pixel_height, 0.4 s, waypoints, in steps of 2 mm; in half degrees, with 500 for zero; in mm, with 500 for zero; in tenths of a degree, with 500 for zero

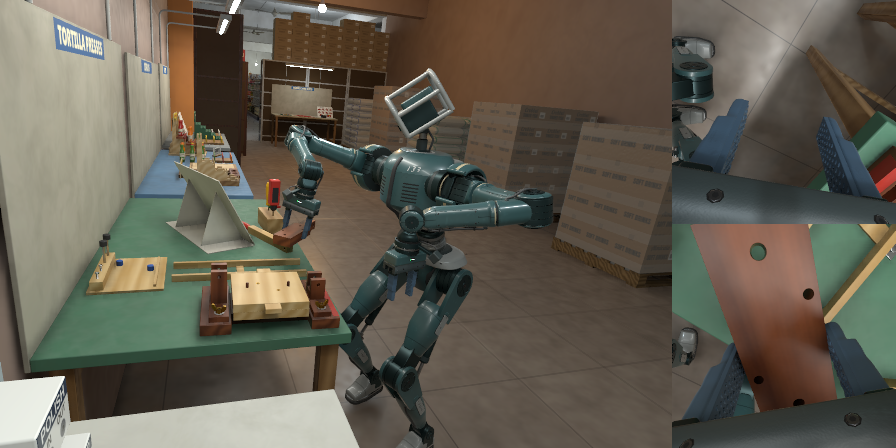R -99 438 1341, -18 98 2, -91 -18 37, 62. L 215 496 1057, -1 100 0, -82 -1 -57, 56. Base. Camera 1387, 2 29 96, 100 -8 0

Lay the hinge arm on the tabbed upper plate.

R294230475500500500486 L399292446 B529566451
